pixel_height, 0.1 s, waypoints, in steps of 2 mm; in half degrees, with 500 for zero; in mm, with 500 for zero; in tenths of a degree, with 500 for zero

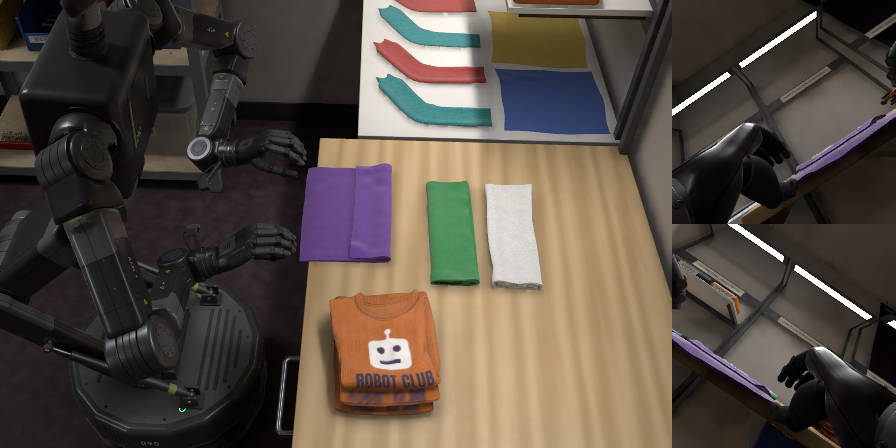R -107 1186 1030, 91 39 11, 39 -92 6, 30, tips 15 24 124, 21 69 125, 4 69 125, -13 70 122, -28 72 109. L -95 1183 1268, 90 39 -20, -38 92 8, 30, tips 15 -24 124, 21 -69 126, 4 -69 126, -12 -70 122, -28 -72 109. Base. Camera 2009, 0 74 68, 100 0 0

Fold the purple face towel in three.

R282249407501499495500t500500500i500501500m500500500l500500500 L292168408499501495501t500500500i500499500m500499500r500501500l500500500 B499501500
